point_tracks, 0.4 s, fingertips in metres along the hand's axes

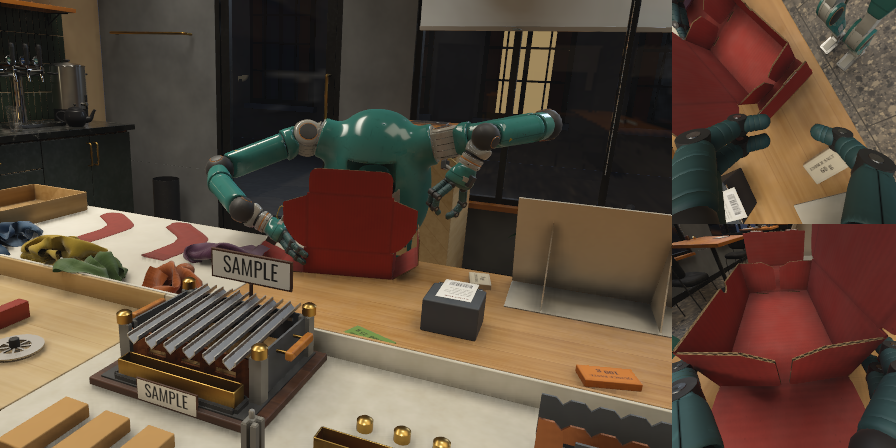R -66 72 1563, 87 49 -3, -17 26 -95, 126, tips 0 -93 133, 12 93 134, -12 89 137. L 283 -29 1489, -45 84 29, 76 20 62, 41, tips 0 37 138, 12 -22 135, -12 -22 135. Base. Camera 530, 4 -96 -26
0: (275.4, 227.9, 1.566)
1: (317.1, 240.9, 1.633)
2: (306.2, 256.3, 1.494)
3 thumb: (0.000, -0.093, 0.133)
4 index: (0.012, 0.093, 0.134)
5 middle: (-0.012, 0.089, 0.137)
10: (461.9, 174.0, 1.454)
11: (446.1, 214.5, 1.508)
12: (431.5, 209.8, 1.470)
13 thumb: (0.000, 0.037, 0.138)
14 index: (0.012, -0.022, 0.135)
15 middle: (-0.012, -0.022, 0.135)
base: (0.000, 0.000, 0.000)

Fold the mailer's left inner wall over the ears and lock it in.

0: (275.5, 227.8, 1.567)
1: (317.2, 240.9, 1.633)
2: (306.3, 256.3, 1.494)
3 thumb: (0.000, -0.091, 0.135)
4 index: (0.012, 0.092, 0.134)
5 middle: (-0.012, 0.087, 0.139)
10: (461.9, 174.0, 1.454)
11: (448.2, 215.2, 1.514)
12: (429.3, 209.0, 1.465)
13 thumb: (0.000, 0.073, 0.140)
14 index: (0.012, -0.005, 0.133)
15 middle: (-0.012, -0.005, 0.133)
